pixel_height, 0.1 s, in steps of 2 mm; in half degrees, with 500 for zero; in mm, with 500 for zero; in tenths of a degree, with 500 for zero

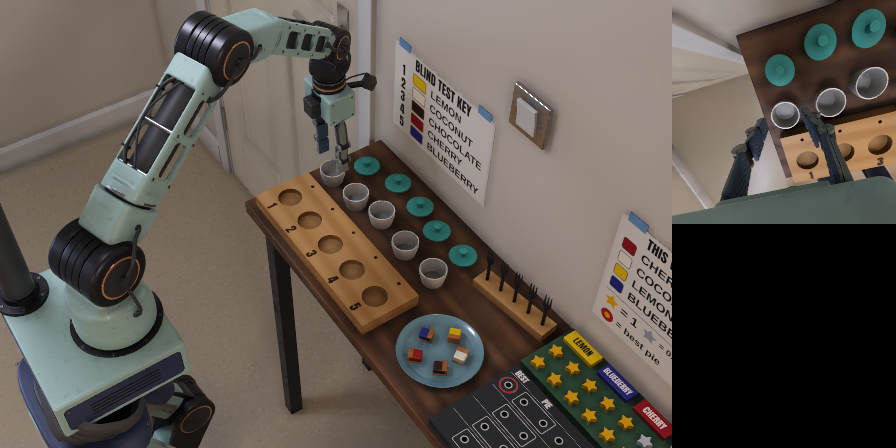R -33 1271 1350, 1 100 1, 54 0 -84, 60. Base. Camera 2164, -1 74 67, 100 2 0

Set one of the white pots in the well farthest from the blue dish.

R332157443
